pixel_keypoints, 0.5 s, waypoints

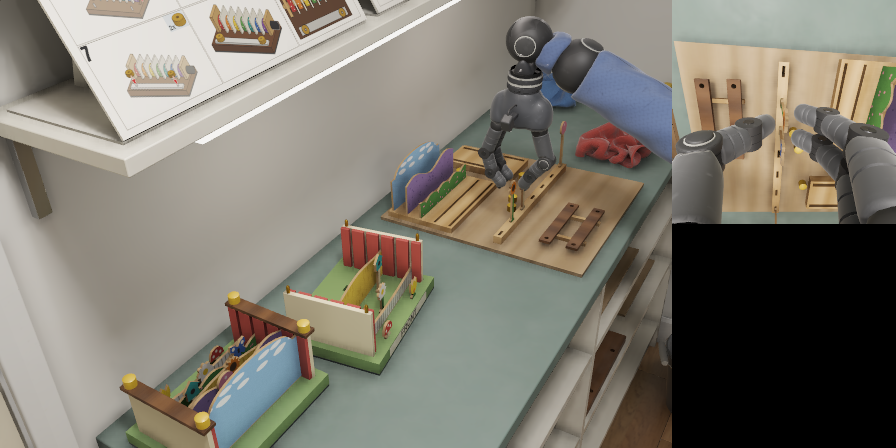R 336 -89 1351, 4 84 54, -82 -29 50, 18, tips 0 -21 176, 15 20 178, -15 19 178. Base. Camera 1595, -7 -85 -52

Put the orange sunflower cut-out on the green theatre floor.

R682352506684441506668434504t500502500i500497499m500498500 B500500500
